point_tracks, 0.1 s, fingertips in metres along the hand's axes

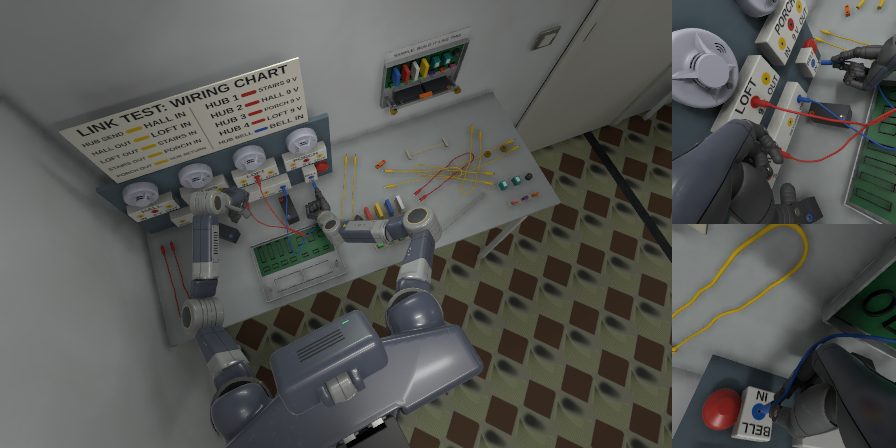R -70 -114 1536, -28 -89 36, -22 42 88, 0, tips 15 35 125, 17 52 126, 7 45 63, -10 42 57, -22 42 52. L -308 -37 1370, -2 51 86, -31 81 -49, 13, tips 17 -27 107, 17 -67 108, 6 -43 74, -10 -40 66, -22 -39 60. Base. Camera 1474, -3 -36 -93
0: (324.6, 221.1, 1.493)
1: (316.2, 190.5, 1.527)
2: (315.3, 193.2, 1.545)
3 thumb: (0.015, 0.035, 0.125)
4 index: (0.017, 0.052, 0.126)
5 middle: (0.007, 0.045, 0.063)
6 ring: (-0.010, 0.042, 0.057)
7 little: (-0.022, 0.042, 0.052)
10: (233.8, 190.2, 1.267)
11: (238.4, 215.7, 1.361)
12: (242.7, 207.6, 1.378)
13 thumb: (0.017, -0.027, 0.107)
14 index: (0.017, -0.067, 0.108)
15 middle: (0.006, -0.043, 0.074)
16 ring: (-0.010, -0.040, 0.066)
17 little: (-0.022, -0.039, 0.060)
base: (0.000, 0.000, 0.000)

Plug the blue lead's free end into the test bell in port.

0: (323.5, 219.4, 1.497)
1: (315.4, 188.9, 1.531)
2: (314.4, 191.6, 1.549)
3 thumb: (0.016, 0.044, 0.122)
4 index: (0.018, 0.043, 0.123)
7 little: (-0.021, 0.041, 0.052)
10: (233.8, 190.2, 1.267)
11: (238.3, 215.8, 1.361)
12: (242.7, 207.5, 1.378)
13 thumb: (0.017, -0.027, 0.106)
14 index: (0.018, -0.067, 0.108)
15 middle: (0.006, -0.044, 0.074)
17 little: (-0.021, -0.039, 0.060)
